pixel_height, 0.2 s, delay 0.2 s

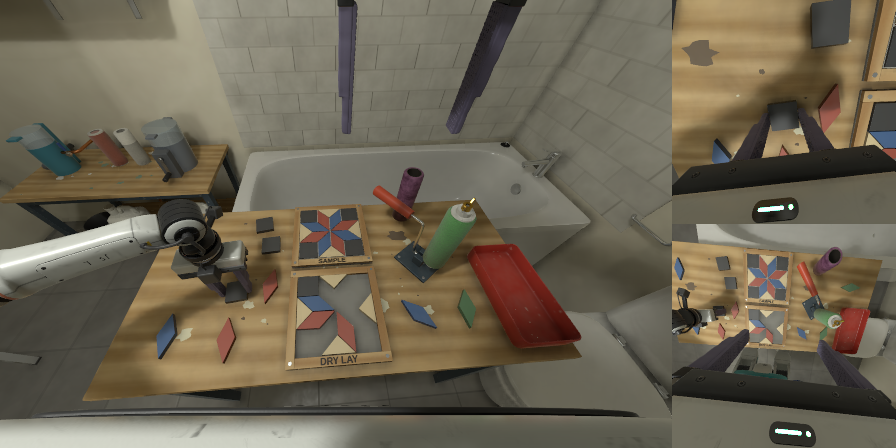R 83 134 285, 0 100 0, 100 0 0, 128. L -256 542 241, -1 100 0, 98 1 19, 54. Base. Head 0 50. Camera 564, 0 77 64, 100 0 0

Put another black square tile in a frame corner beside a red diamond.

R400120430 L235287040500500500494 E500499
